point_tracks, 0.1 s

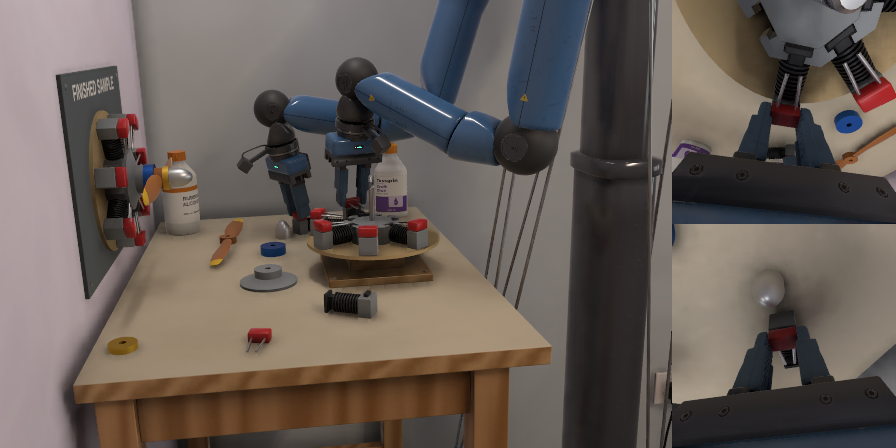R -79 -29 1517, 22 91 35, -56 -18 81, 29. L 29 -50 1340, -3 90 43, -94 11 -31, 30. Base. Camera 396, -4 -97 -25
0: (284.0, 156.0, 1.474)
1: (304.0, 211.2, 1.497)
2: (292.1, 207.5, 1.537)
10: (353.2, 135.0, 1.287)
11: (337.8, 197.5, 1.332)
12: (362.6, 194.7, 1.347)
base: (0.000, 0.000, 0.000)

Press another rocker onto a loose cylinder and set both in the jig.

0: (284.6, 158.8, 1.476)
1: (300.6, 212.9, 1.510)
2: (295.7, 211.4, 1.526)
10: (353.3, 137.3, 1.289)
11: (335.0, 200.0, 1.331)
12: (365.3, 196.6, 1.350)
